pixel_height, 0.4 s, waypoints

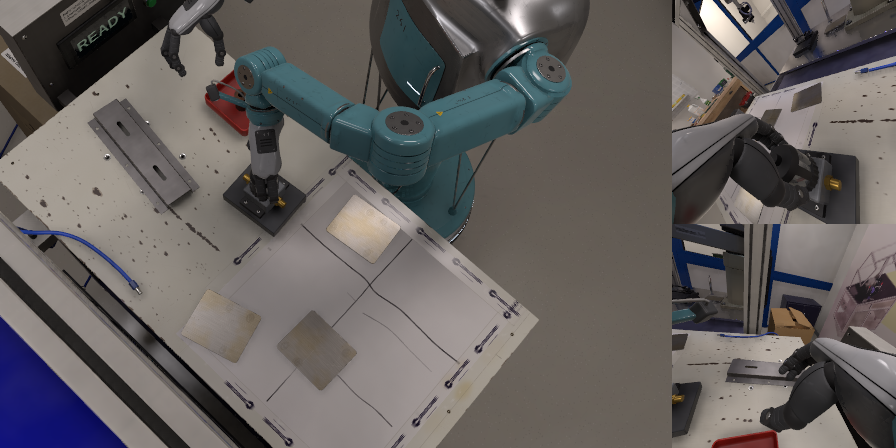R -166 1147 729, 14 88 -45, -95 0 -30, 56, tips 15 12 125, 21 82 126, 4 82 125. L -42 1210 531, 0 100 0, -18 0 98, 61, tips 15 -9 124, 21 -85 126, 4 -85 125. Base. Camera 1324, 7 94 34, 100 -8 0

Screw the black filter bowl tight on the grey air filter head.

R199063177t500500500i500500500m500500500 L262176114500500500488t500493500i500507500m500507500 B500500500
